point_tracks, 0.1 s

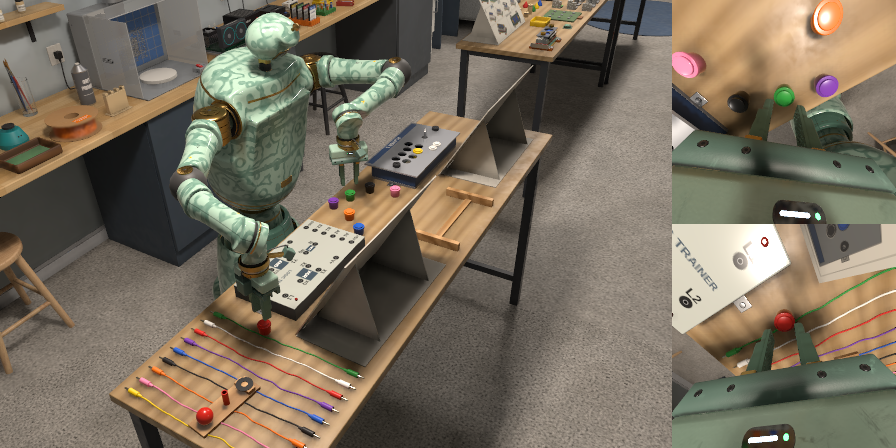R -174 201 1442, 5 83 56, 67 39 -63, 30. L 41 -135 1916, 4 82 57, -98 14 -14, 30. Base. Camera 1035, -5 -83 -56
0: (254.2, 268.7, 1.375)
1: (254.1, 304.2, 1.457)
2: (266.9, 314.4, 1.426)
10: (347.2, 144.8, 1.848)
11: (340.4, 180.6, 1.913)
12: (356.3, 178.4, 1.920)
base: (0.000, 0.000, 0.000)

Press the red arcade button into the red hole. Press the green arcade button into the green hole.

0: (254.2, 268.7, 1.375)
1: (254.2, 304.3, 1.457)
2: (266.9, 314.5, 1.426)
10: (347.6, 144.9, 1.848)
11: (340.7, 180.7, 1.913)
12: (356.5, 178.5, 1.920)
